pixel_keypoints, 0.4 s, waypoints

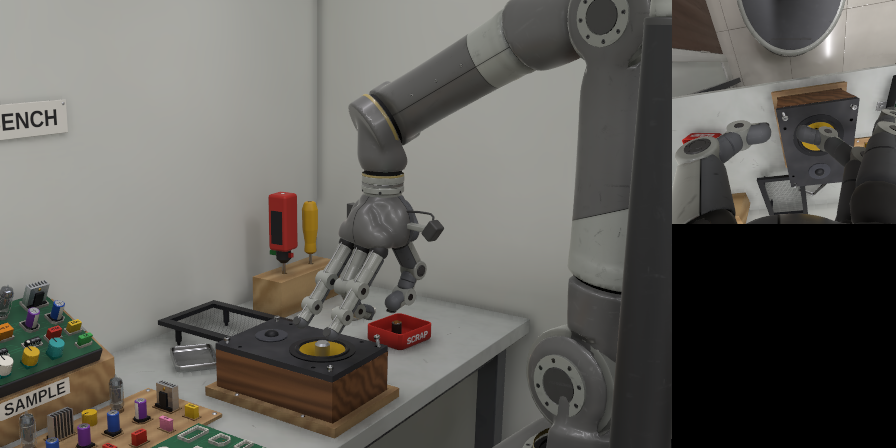R 63 128 1251, -1 97 22, -73 15 -67, 30, tips 0 -28 158, 30 123 159, 0 25 160, -30 122 159. Base. Camera 1341, 1 -97 -23

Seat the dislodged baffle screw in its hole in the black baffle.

R544510500552626497533635503t500505500i500502498m500495500r500503497 B500500500
